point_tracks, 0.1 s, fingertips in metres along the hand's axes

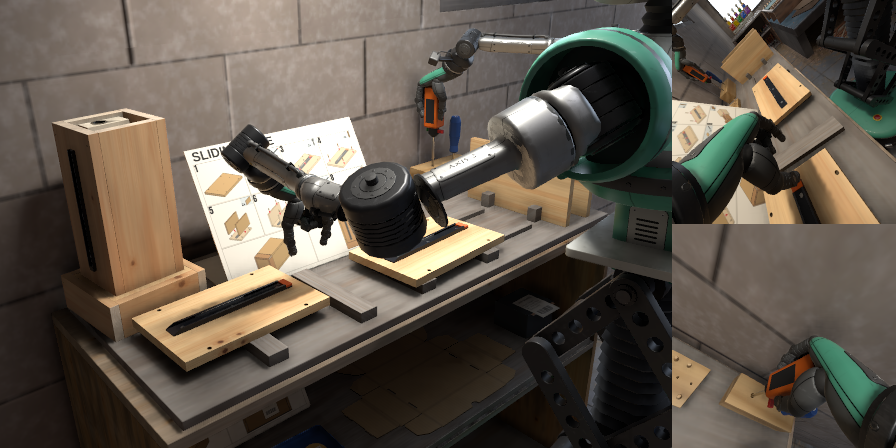R 250 -293 1730, 1 90 43, -62 -33 71, 36, tips 6 18 124, 22 67 125, 5 71 126, -12 74 122, -28 66 109. L -50 35 1179, 3 92 39, -79 25 -55, 33, tips 15 -14 124, 15 -81 126, 6 -44 74, -10 -40 66, -21 -39 59. Base. Camera 1454, -3 -92 -38
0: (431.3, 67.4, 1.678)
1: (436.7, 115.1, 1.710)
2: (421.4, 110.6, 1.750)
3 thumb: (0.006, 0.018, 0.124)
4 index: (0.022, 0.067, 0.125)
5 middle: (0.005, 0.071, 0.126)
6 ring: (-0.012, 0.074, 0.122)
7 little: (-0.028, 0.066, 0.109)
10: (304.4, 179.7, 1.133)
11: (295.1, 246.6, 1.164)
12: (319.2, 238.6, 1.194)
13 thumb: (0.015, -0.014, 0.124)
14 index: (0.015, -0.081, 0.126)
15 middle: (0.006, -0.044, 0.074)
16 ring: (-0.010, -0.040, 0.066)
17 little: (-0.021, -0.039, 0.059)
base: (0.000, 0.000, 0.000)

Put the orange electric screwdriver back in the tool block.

0: (431.1, 73.4, 1.684)
1: (434.4, 120.2, 1.721)
2: (423.2, 116.9, 1.751)
3 thumb: (0.007, 0.042, 0.119)
4 index: (0.021, 0.056, 0.122)
5 middle: (0.005, 0.063, 0.124)
6 ring: (-0.013, 0.072, 0.121)
10: (304.4, 179.7, 1.132)
11: (289.8, 248.4, 1.158)
12: (324.3, 236.9, 1.200)
13 thumb: (0.015, 0.004, 0.124)
14 index: (0.015, -0.098, 0.126)
15 middle: (0.006, -0.043, 0.074)
